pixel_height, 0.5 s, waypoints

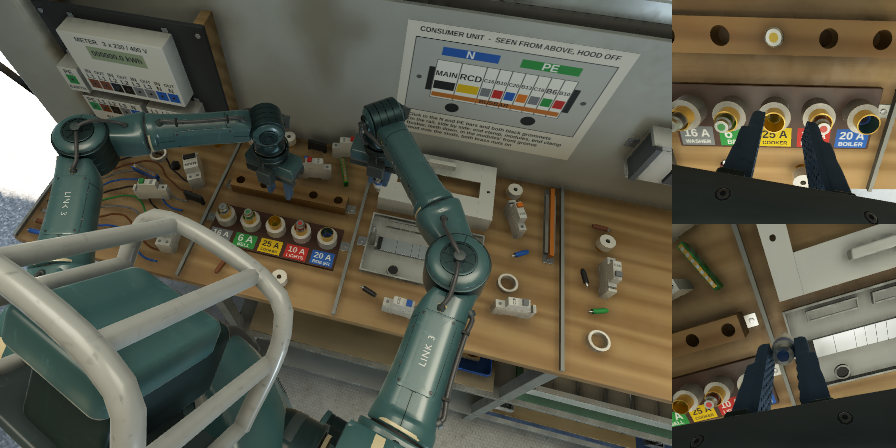R 85 773 570, 4 99 12, 95 0 -31, 20. L -132 810 566, 0 100 0, 90 0 -44, 35. Base. Camera 943, -1 86 51, 100 1 0

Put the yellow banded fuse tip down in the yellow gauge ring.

R378177170500500500480 L284173099500506500500 B500500500
